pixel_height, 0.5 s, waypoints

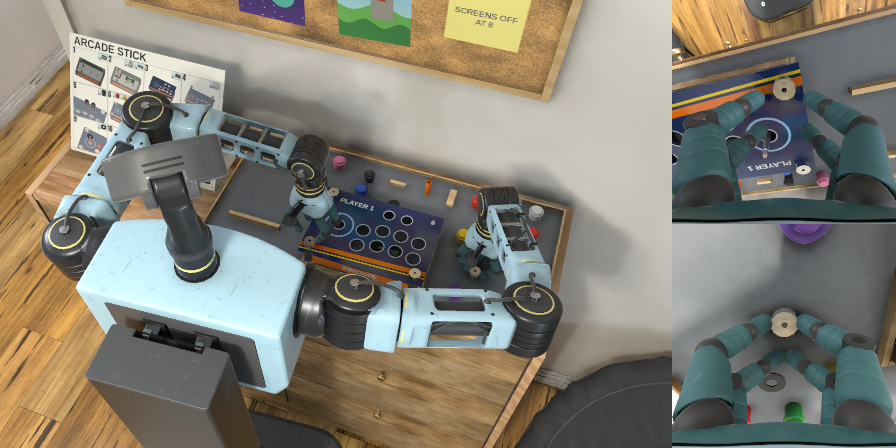R 300 1200 768, 0 100 0, -85 0 53, 20, tips 19 -17 130, 19 18 131, -19 7 127, -19 -7 127. L -64 1109 808, 0 100 1, -83 0 56, 34, tips 19 25 131, 19 -25 131, -19 -25 131, -19 25 131. Base. Camera 1227, -1 81 59, 100 1 0

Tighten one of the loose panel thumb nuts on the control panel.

R477247083500480500486t500508497i500487495m500499499r500501499 L312225119500501500499t500500500i500500500m500500501r500500501 B500500500
